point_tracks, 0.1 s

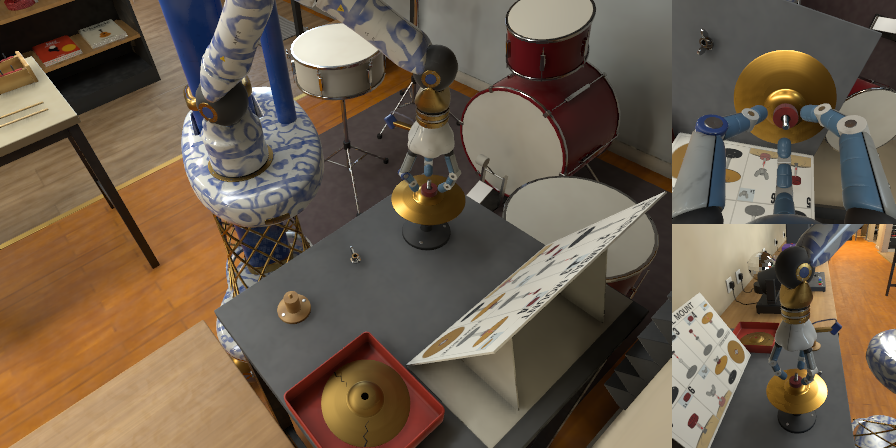R 190 -90 977, 10 68 73, 92 -34 20, 44, tips 0 -30 147, 26 15 147, -26 16 147. Base. Camera 824, -9 -68 -72
0: (430.3, 131.6, 0.890)
1: (413.7, 184.6, 0.970)
2: (441.2, 174.3, 0.983)
3: (0.000, -0.030, 0.147)
4: (0.026, 0.015, 0.147)
5: (-0.026, 0.016, 0.147)
base: (0.000, 0.000, 0.000)

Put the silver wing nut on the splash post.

0: (418.1, 125.6, 0.867)
1: (402.4, 180.1, 0.948)
2: (429.8, 170.1, 0.960)
3: (0.000, -0.029, 0.146)
4: (0.025, 0.014, 0.146)
5: (-0.025, 0.015, 0.146)
